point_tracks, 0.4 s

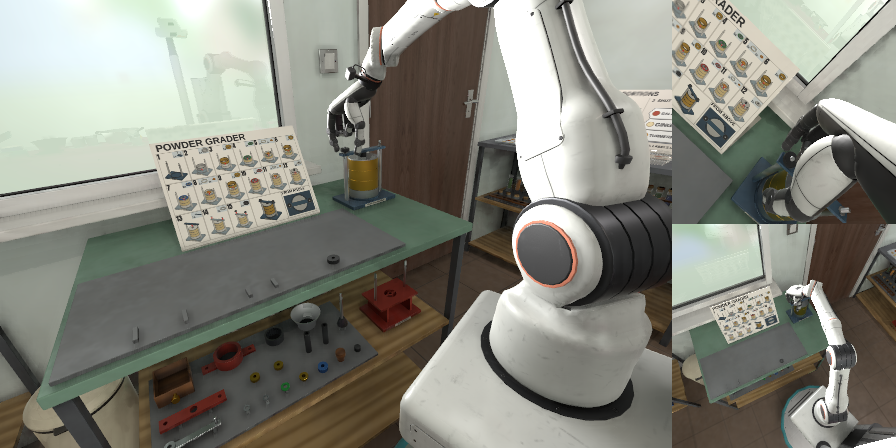R 32 -236 941, 6 90 43, -68 -27 68, 44, tips 22 21 176, 22 111 177, 9 62 105, -14 57 93, -30 55 84. Base. Camera 392, -6 -90 -43
0: (343.5, 105.2, 0.890)
1: (352.9, 147.7, 0.919)
2: (338.3, 145.6, 0.963)
3: (0.022, 0.021, 0.176)
4: (0.022, 0.111, 0.177)
5: (0.009, 0.062, 0.105)
6: (-0.014, 0.057, 0.093)
7: (-0.030, 0.055, 0.084)
base: (0.000, 0.000, 0.000)

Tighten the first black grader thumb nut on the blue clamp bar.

0: (345.1, 104.5, 0.908)
1: (353.0, 145.9, 0.944)
2: (340.6, 144.6, 0.973)
3: (0.022, 0.029, 0.159)
4: (0.023, 0.099, 0.157)
6: (-0.014, 0.057, 0.094)
7: (-0.030, 0.056, 0.084)
